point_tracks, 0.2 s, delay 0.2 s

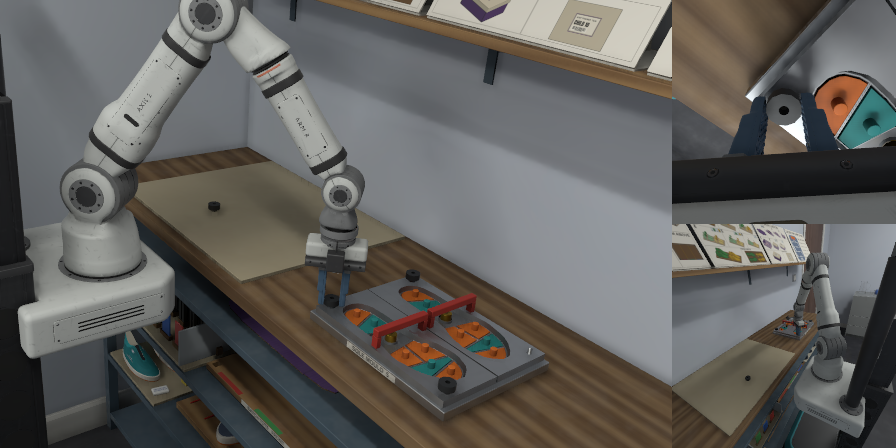R -7 139 1426, -9 91 41, 99 11 -3, 28. Base. Camera 763, 9 -91 -41
0: (337.0, 239.7, 1.377)
1: (318.3, 295.2, 1.427)
2: (343.8, 298.2, 1.426)
base: (0.000, 0.000, 0.000)

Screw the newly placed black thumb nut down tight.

0: (337.4, 239.8, 1.377)
1: (326.5, 295.5, 1.429)
2: (336.6, 297.8, 1.425)
